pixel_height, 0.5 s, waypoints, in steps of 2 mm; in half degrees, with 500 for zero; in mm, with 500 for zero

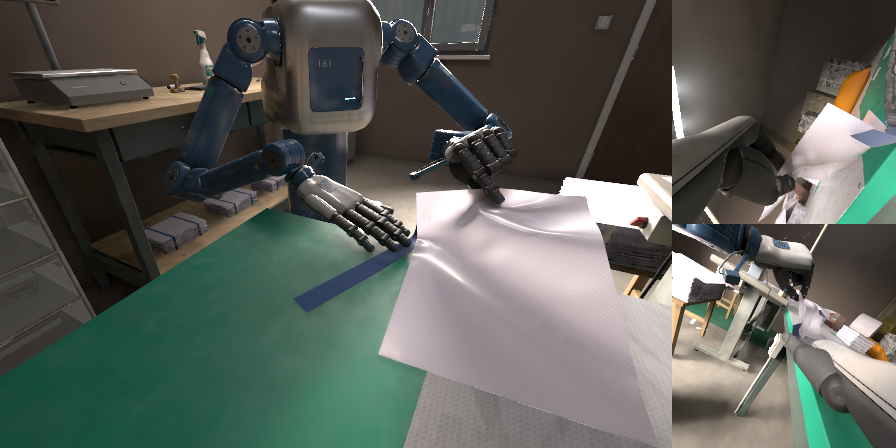R 47 419 643, 28 96 -9, 76 -28 -59, 43, tips 79 147 106, 38 203 138, 6 221 141, -25 209 135, -57 175 120. L 310 245 541, 31 44 -84, 35 77 53, 0, tips 21 -57 177, 23 -74 178, 9 -64 89, -14 -61 80, -31 -59 72. Camera 1062, 0 49 87, 100 0 0

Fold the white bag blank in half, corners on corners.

R353246316507500505484t500500500i501500500m500485517r499487514l500499500 L495194410501501500500t503473490i505527488m500500500r500500500l501500500
